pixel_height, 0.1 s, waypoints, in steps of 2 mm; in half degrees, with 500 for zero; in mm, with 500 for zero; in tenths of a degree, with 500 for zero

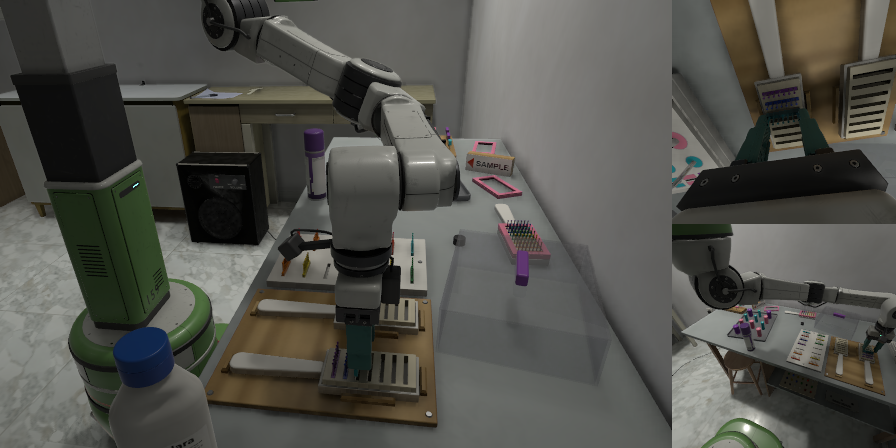R 20 402 453, 0 100 0, 15 0 99, 42. Base. Camera 1314, -1 45 89, 100 3 0

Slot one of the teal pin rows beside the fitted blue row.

R361346454500500500497 B500500500
